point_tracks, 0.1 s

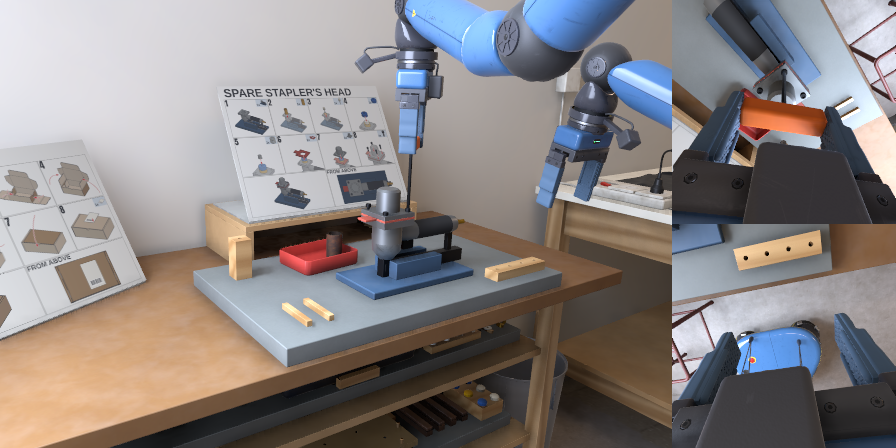R 401 -50 1025, -13 90 42, 84 -13 53, 94. L 130 -138 1004, -2 96 27, -26 25 -93, 75. Base. Camera 419, 2 -96 -27
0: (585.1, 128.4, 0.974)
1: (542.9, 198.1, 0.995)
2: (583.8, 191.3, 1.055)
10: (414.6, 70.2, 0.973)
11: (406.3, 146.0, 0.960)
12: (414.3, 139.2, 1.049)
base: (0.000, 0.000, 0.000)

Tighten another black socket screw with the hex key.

0: (584.9, 128.5, 0.975)
1: (542.8, 198.1, 0.995)
2: (583.6, 191.4, 1.055)
10: (414.4, 71.1, 0.973)
11: (395.5, 145.4, 0.974)
12: (424.2, 141.1, 1.036)
